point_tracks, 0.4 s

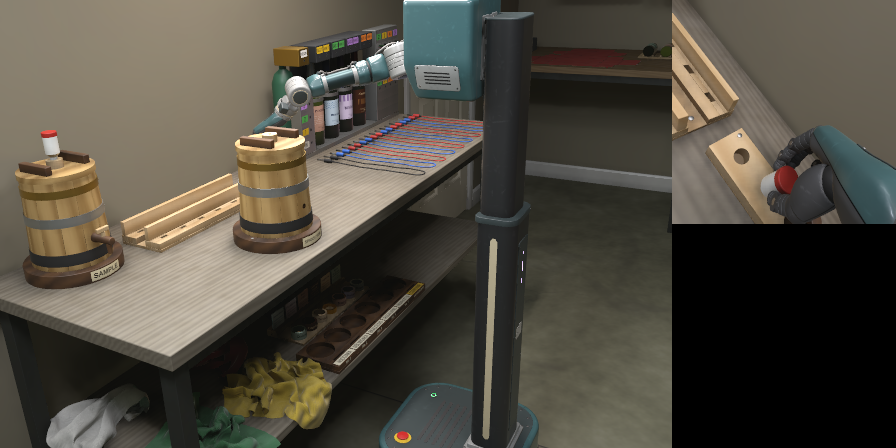R -209 -206 2138, 4 93 38, -98 -4 19, 24, tips 15 25 125, 24 63 125, 6 66 125, -10 40 66, -22 39 59. Base. Camera 676, -4 -93 -37
0: (263.4, 116.7, 2.093)
1: (273.5, 155.5, 2.134)
2: (259.5, 155.3, 2.143)
3: (0.015, 0.025, 0.125)
4: (0.024, 0.063, 0.125)
5: (0.006, 0.066, 0.125)
6: (-0.010, 0.040, 0.066)
7: (-0.022, 0.039, 0.059)
base: (0.000, 0.000, 0.000)

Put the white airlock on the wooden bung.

0: (262.9, 109.9, 2.085)
1: (270.4, 148.9, 2.127)
2: (261.6, 148.8, 2.133)
3: (0.017, 0.041, 0.121)
4: (0.023, 0.057, 0.123)
5: (0.006, 0.058, 0.122)
6: (-0.010, 0.040, 0.061)
7: (-0.020, 0.040, 0.056)
